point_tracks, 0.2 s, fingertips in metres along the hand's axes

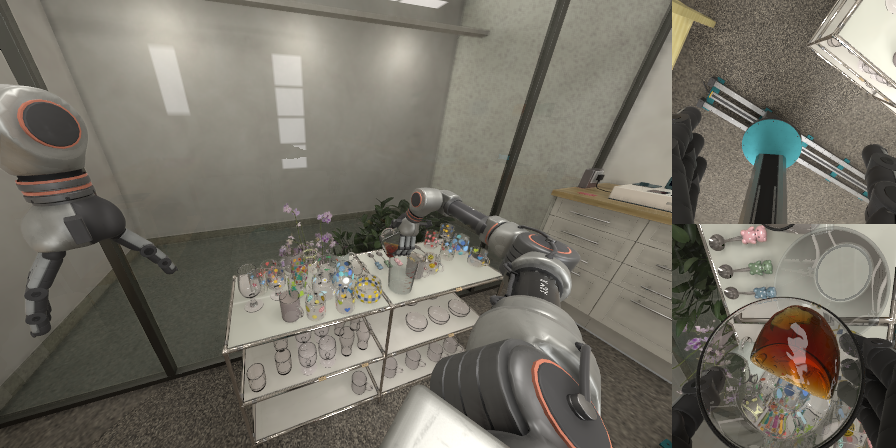R 238 71 899, -23 64 73, 20 77 -61, 95, tips 0 -58 145, 23 53 146, 0 54 146, -23 53 147. L -351 99 351, 0 91 42, 66 -32 68, 126, tips 0 76 145, 23 -74 147, 0 -74 147, -23 -74 147. Base. Camera 1356, 0 -91 -42
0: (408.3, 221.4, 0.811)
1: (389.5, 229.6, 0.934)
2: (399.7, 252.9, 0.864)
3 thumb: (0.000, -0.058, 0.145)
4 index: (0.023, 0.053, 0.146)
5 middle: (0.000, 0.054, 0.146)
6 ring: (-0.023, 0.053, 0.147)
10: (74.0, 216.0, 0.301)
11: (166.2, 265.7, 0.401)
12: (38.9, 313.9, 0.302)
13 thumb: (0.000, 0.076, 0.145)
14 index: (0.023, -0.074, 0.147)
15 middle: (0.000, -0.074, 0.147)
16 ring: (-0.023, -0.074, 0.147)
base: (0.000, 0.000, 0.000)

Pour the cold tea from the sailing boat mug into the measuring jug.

0: (410.8, 221.9, 0.810)
1: (390.9, 230.7, 0.928)
2: (399.0, 251.3, 0.868)
3 thumb: (0.000, -0.022, 0.142)
4 index: (0.023, 0.032, 0.146)
5 middle: (0.000, 0.032, 0.145)
6 ring: (-0.023, 0.031, 0.146)
10: (73.6, 216.0, 0.300)
11: (166.1, 265.8, 0.400)
12: (38.4, 314.1, 0.301)
